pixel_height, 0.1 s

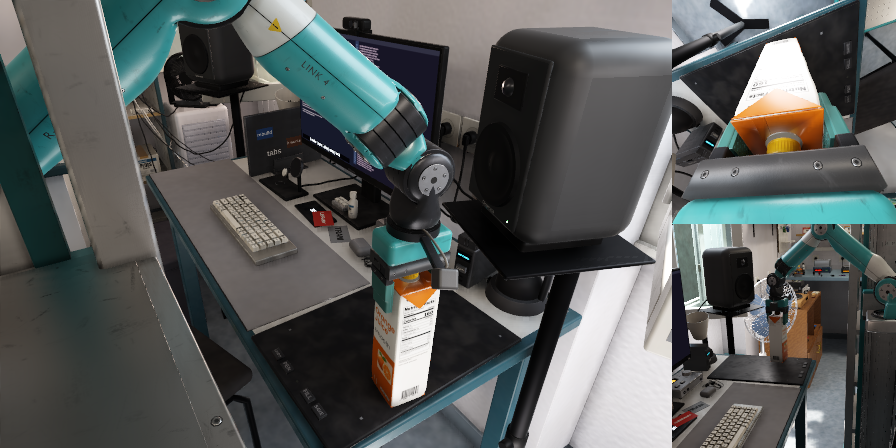R 99 392 499, 0 100 0, -91 0 -40, 66. Camera 594, 0 49 87, 100 0 0

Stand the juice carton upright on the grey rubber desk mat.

R406289206500501500498
